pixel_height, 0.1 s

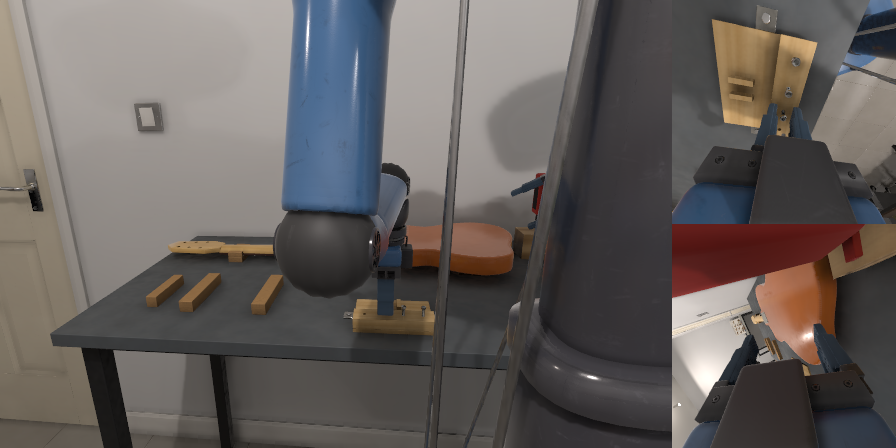R 461 238 945, -78 50 37, 45 87 -22, 81. L 83 342 658, 0 100 0, -11 0 -99, 21. Base. Camera 391, -1 27 96, 100 2 0

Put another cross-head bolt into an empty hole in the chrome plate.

R524207154 L384303050500500500479 B500500500
